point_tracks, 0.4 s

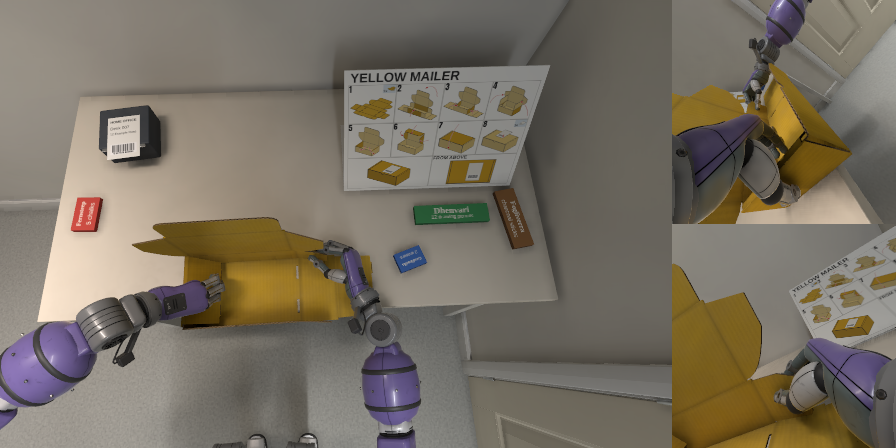R -48 71 897, -87 -24 42, 27 -96 1, 0, tips 17 40 123, 22 53 126, 4 51 124, -12 50 120. L -298 147 868, -8 -13 99, -99 12 -7, 49, tips 15 -16 124, 21 -80 125, 4 -81 125, -12 -78 122. Base. Camera 1721, 1 -32 -95
0: (361.5, 269.4, 0.846)
1: (312.5, 258.5, 0.897)
2: (314.9, 250.0, 0.897)
3: (0.017, 0.040, 0.123)
4: (0.022, 0.053, 0.126)
5: (0.004, 0.051, 0.124)
6: (-0.012, 0.050, 0.120)
10: (182.3, 308.6, 0.750)
11: (182.7, 292.0, 0.866)
12: (214.8, 288.0, 0.871)
13: (0.015, -0.016, 0.124)
14: (0.021, -0.080, 0.125)
15: (0.004, -0.081, 0.125)
16: (-0.012, -0.078, 0.122)
base: (0.000, 0.000, 0.000)

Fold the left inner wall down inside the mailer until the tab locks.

0: (360.6, 269.4, 0.848)
1: (311.6, 258.6, 0.899)
2: (314.0, 250.1, 0.899)
3: (0.015, 0.068, 0.109)
4: (0.018, 0.030, 0.114)
5: (0.005, 0.044, 0.120)
6: (-0.012, 0.049, 0.119)
10: (182.1, 311.2, 0.766)
11: (186.1, 286.4, 0.880)
12: (207.9, 283.6, 0.883)
13: (0.016, -0.030, 0.122)
14: (0.021, -0.070, 0.124)
15: (0.004, -0.073, 0.124)
16: (-0.012, -0.072, 0.122)
